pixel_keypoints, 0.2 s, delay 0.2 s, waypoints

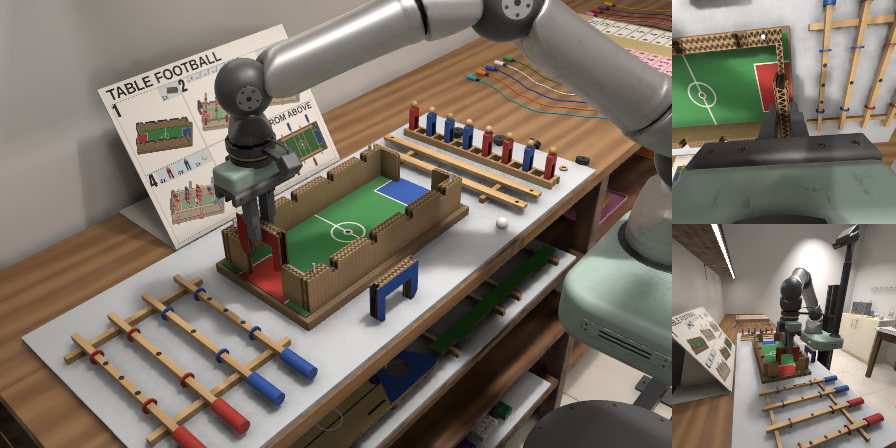R -111 7 1020, 4 82 57, -69 43 -58, 16. Base. Camera 715, -4 -82 -57

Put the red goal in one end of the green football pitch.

R418428518435523515419536518
